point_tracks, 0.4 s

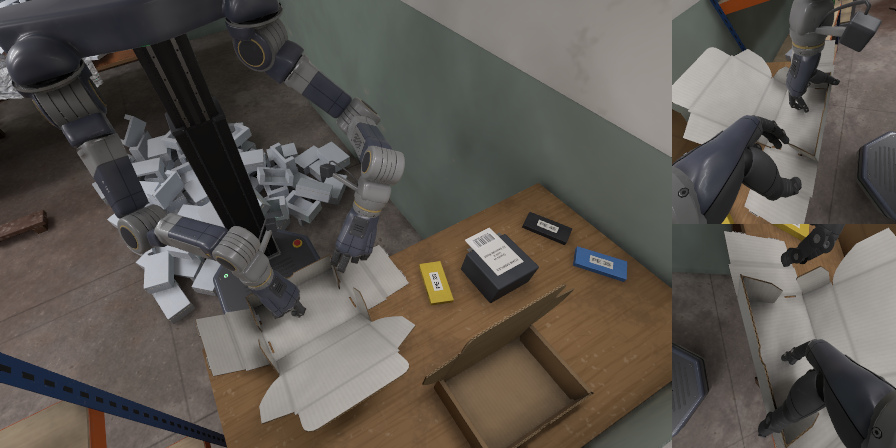R -142 184 841, -30 46 84, 89 46 7, 95, tips 17 -12 123, 23 96 127, 6 99 125, -10 41 59, -22 41 54. L 19 62 816, -9 40 91, 33 -85 41, 53, tips 15 -12 125, 24 -80 125, 6 -80 125, -10 -40 66, -21 -39 59. Base. Camera 1643, -8 -60 -79
0: (285.2, 283.4, 0.741)
1: (254.7, 288.4, 0.837)
2: (297.4, 309.6, 0.845)
3: (0.017, -0.012, 0.123)
4: (0.023, 0.096, 0.127)
5: (0.006, 0.099, 0.125)
6: (-0.010, 0.041, 0.059)
7: (-0.022, 0.041, 0.054)
10: (349.8, 229.6, 0.706)
11: (348.1, 235.9, 0.831)
12: (338.1, 263.3, 0.801)
13: (0.015, -0.012, 0.125)
14: (0.024, -0.080, 0.125)
15: (0.006, -0.080, 0.125)
16: (-0.010, -0.040, 0.066)
17: (-0.021, -0.039, 0.059)
base: (0.000, 0.000, 0.000)

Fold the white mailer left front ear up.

0: (285.7, 285.6, 0.747)
1: (257.4, 290.9, 0.843)
2: (294.2, 309.3, 0.852)
3: (0.015, -0.004, 0.126)
4: (0.024, 0.099, 0.126)
5: (0.006, 0.098, 0.126)
6: (-0.011, 0.041, 0.059)
7: (-0.021, 0.041, 0.055)
10: (377.8, 226.5, 0.709)
11: (350.7, 242.6, 0.814)
12: (350.4, 263.5, 0.782)
13: (0.015, -0.028, 0.123)
14: (0.024, -0.071, 0.124)
15: (0.006, -0.071, 0.124)
16: (-0.010, -0.040, 0.064)
17: (-0.021, -0.039, 0.057)
